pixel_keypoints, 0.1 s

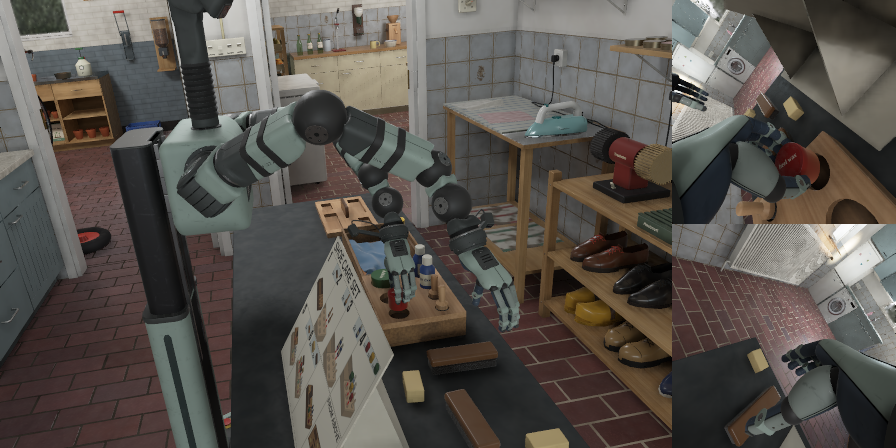R 275 152 949, 8 92 39, 48 31 -82, 76, tips 13 -5 105, 18 84 105, 3 84 105, -11 84 102. L 133 152 1191, 8 92 39, -18 -37 91, 37, tips 13 -14 104, 18 -64 106, 3 -64 105, -11 -58 103. Base. Camera 728, -8 -92 -39

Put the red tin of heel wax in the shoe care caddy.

R658536500635610502677648498t500500500i500500500m500500500r500500500 L558530502557597496562611507t500486497i499508499m501506499r500500500 B500500500
